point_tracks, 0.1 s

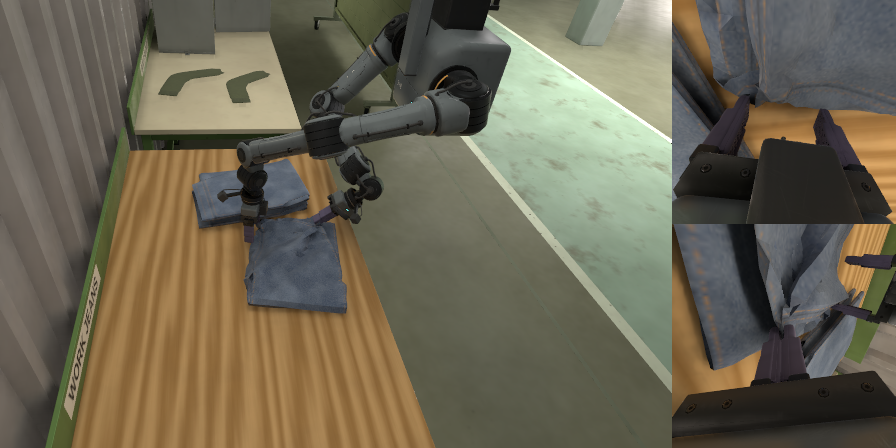R -59 -15 1503, -82 47 32, -52 -40 -75, 4. L -266 18 1459, -12 75 65, -8 64 -76, 77. Base. Camera 1810, 12 -76 -64
0: (347.4, 200.7, 1.465)
1: (318.9, 219.9, 1.512)
2: (314.9, 217.0, 1.494)
10: (251.2, 199.0, 1.381)
11: (247.8, 239.0, 1.422)
12: (254.5, 218.9, 1.496)
base: (0.000, 0.000, 0.000)

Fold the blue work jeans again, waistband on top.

0: (347.4, 200.7, 1.465)
1: (318.6, 219.7, 1.511)
2: (315.2, 217.2, 1.496)
10: (251.5, 194.0, 1.369)
11: (247.2, 233.6, 1.413)
12: (256.1, 214.7, 1.483)
